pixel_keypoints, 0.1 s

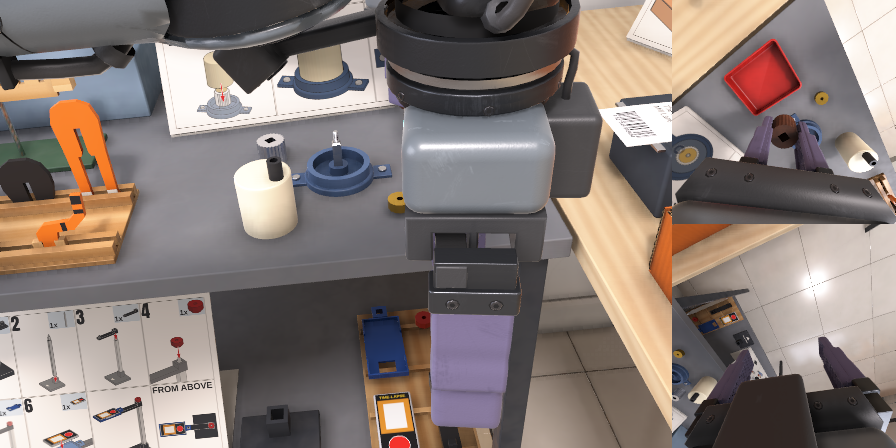R 61 43 317, 8 80 60, -12 60 -79, 94. L 83 -146 689, 8 80 60, -66 49 -57, 33. Base. Camera 409, -8 -80 -60

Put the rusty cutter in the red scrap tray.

R634293500620523501628775501 L621139511613310524623299497 B500500500
